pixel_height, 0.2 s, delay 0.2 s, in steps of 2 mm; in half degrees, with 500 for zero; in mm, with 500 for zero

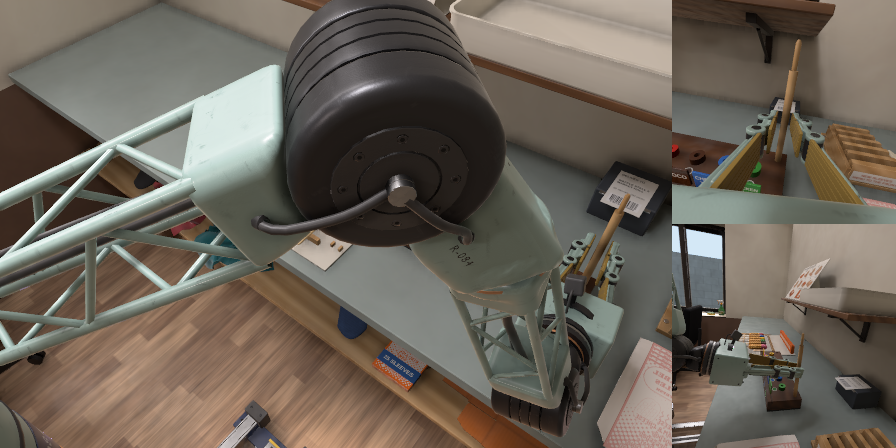R 396 693 545, 56 21 80, 82 0 -57, 26. Camera 1622, -5 74 67, 100 7 0

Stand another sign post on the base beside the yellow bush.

R584259472498502504500
